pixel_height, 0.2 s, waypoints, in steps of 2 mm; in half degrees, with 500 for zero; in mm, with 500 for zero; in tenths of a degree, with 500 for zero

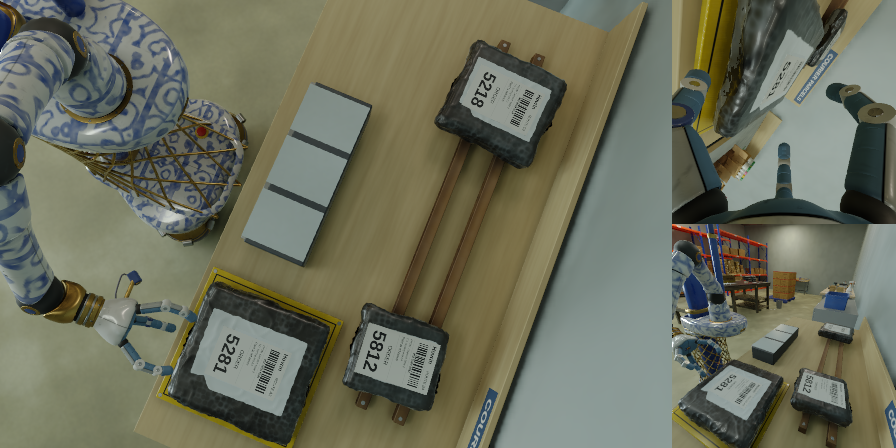R -299 1003 -100, 84 40 -35, 37 -92 -15, 123, tips 0 -89 141, 51 30 147, -52 30 147. Base. Camera 1962, 1 99 12, 100 -1 0

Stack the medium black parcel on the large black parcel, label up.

R170338487500500500492t500515505i500500500m501500500 B500500500
